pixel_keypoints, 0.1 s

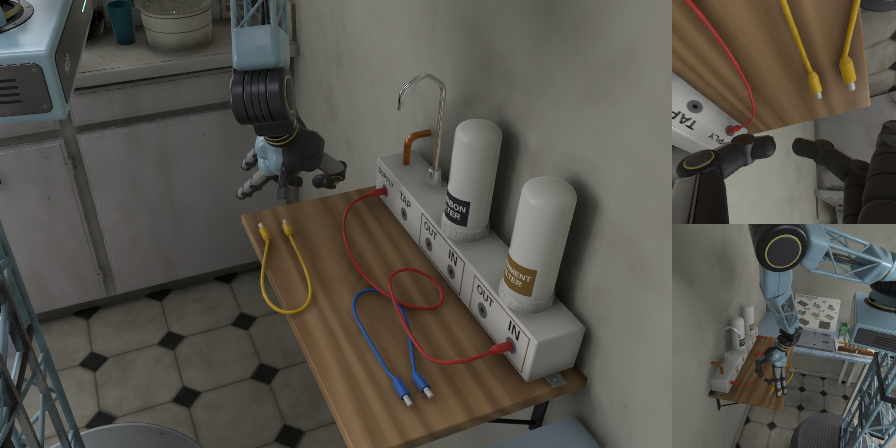R -51 -75 1233, 21 41 89, -97 -4 24, 19, tips 0 -22 157, 30 123 158, 0 20 160, -30 125 157. Camera 1649, 0 -80 -60

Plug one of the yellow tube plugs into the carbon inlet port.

R454391500476447500453448496t500500500i500502498m500500500r500500500
